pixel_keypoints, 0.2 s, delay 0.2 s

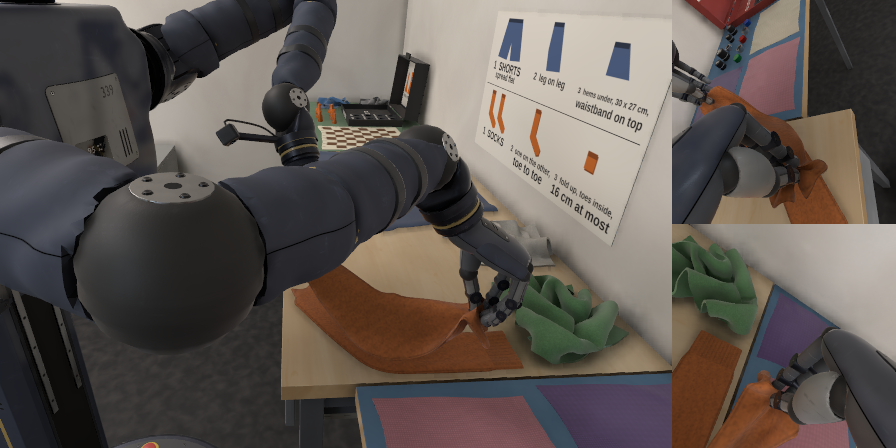R 189 105 574, -4 89 45, 100 7 -3, 0, tips 14 39 125, 19 54 126, 2 49 126, -12 46 122, -27 49 109. L -42 41 681, -4 89 45, -53 -40 75, 0, tips 15 -40 126, 22 -52 126, 4 -50 125, -12 -47 122, -28 -49 109. Base. Camera 624, 4 -89 -45

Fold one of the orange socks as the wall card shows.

R659521572635634563649634566t505534483i500481491m503490495l500501500 L473462533469561530476570532t503466484i497520491m501508496r500499500l500499500 B500500500
